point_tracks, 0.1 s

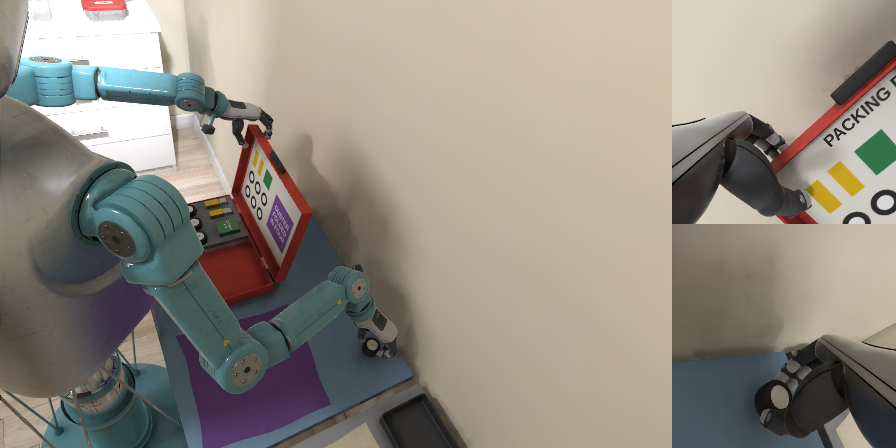R 90 291 1043, -18 66 73, 89 43 -16, 34, tips 15 22 124, 21 71 125, 4 71 125. L -218 -231 1171, 12 57 82, -88 44 -18, 50, tips 15 -14 125, 21 -79 125, 4 -80 125. Base. Camera 986, 16 -68 -72
0: (385.1, 318.3, 0.956)
1: (361.9, 337.7, 1.048)
2: (382.1, 348.3, 1.039)
3: (0.015, 0.022, 0.124)
4: (0.021, 0.071, 0.125)
5: (0.004, 0.071, 0.125)
10: (242.0, 103.0, 1.073)
11: (243.2, 143.2, 1.165)
12: (266.7, 132.8, 1.177)
13: (0.015, -0.014, 0.125)
14: (0.021, -0.079, 0.125)
15: (0.004, -0.080, 0.125)
base: (0.000, 0.000, 0.000)

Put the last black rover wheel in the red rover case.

0: (367.0, 309.0, 0.948)
1: (345.5, 330.9, 1.037)
2: (360.7, 337.2, 1.035)
3: (0.016, 0.028, 0.123)
4: (0.021, 0.067, 0.124)
5: (0.004, 0.068, 0.124)
10: (241.9, 103.0, 1.073)
11: (243.3, 143.2, 1.165)
12: (266.5, 132.8, 1.177)
13: (0.015, -0.015, 0.124)
15: (0.004, -0.079, 0.125)
